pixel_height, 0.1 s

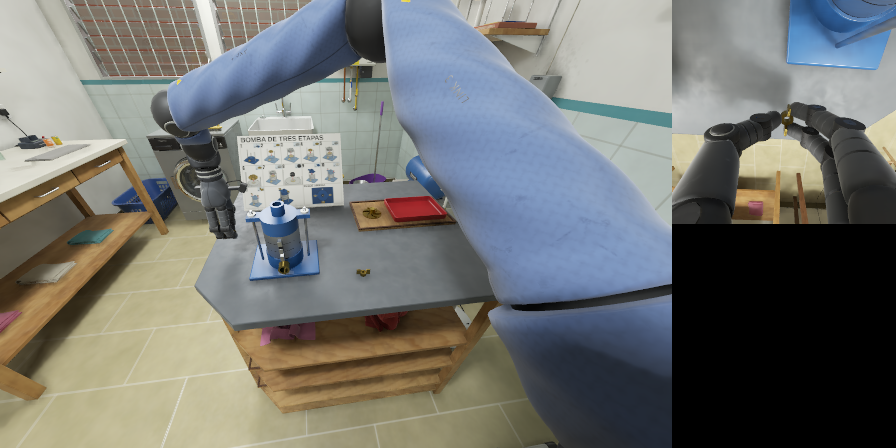R -334 427 559, 0 100 0, 13 0 -99, 7, tips 0 -14 177, 15 16 178, -15 13 178. Base. Head -12 36. Camera 507, 0 58 81, 100 0 0

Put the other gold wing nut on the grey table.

R232238043501500501493t500507497i500495498m500494498 B500500500 E500500
